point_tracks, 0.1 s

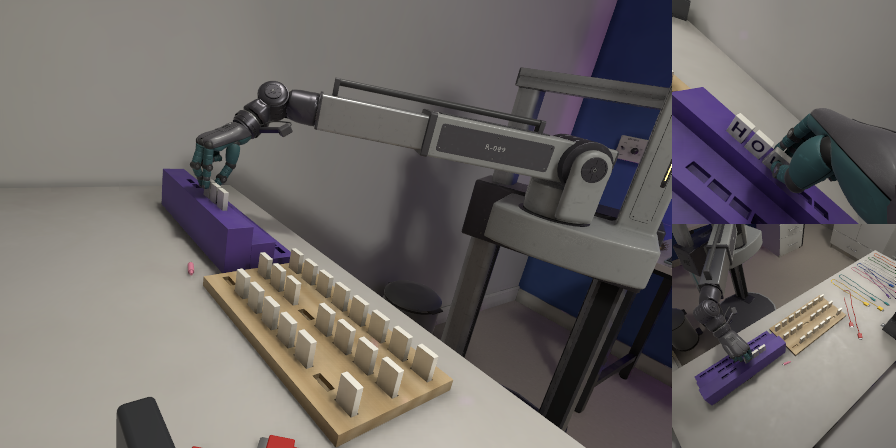R -260 -85 895, -29 94 16, -67 -8 -74, 9, tips 15 35 122, 23 60 122, 6 58 123, -8 28 65, -17 31 56. Base. Camera 1200, 17 -93 -33
0: (223.6, 124.7, 0.876)
1: (214.9, 182.7, 0.906)
2: (202.6, 180.5, 0.884)
3: (0.015, 0.035, 0.122)
4: (0.023, 0.060, 0.122)
5: (0.006, 0.058, 0.123)
6: (-0.008, 0.028, 0.065)
7: (-0.017, 0.031, 0.056)
base: (0.000, 0.000, 0.000)

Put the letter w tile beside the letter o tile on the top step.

0: (223.7, 124.9, 0.877)
1: (215.8, 183.0, 0.908)
2: (202.0, 180.5, 0.883)
3: (0.015, 0.033, 0.122)
4: (0.023, 0.063, 0.123)
5: (0.006, 0.061, 0.123)
6: (-0.008, 0.028, 0.064)
7: (-0.016, 0.031, 0.057)
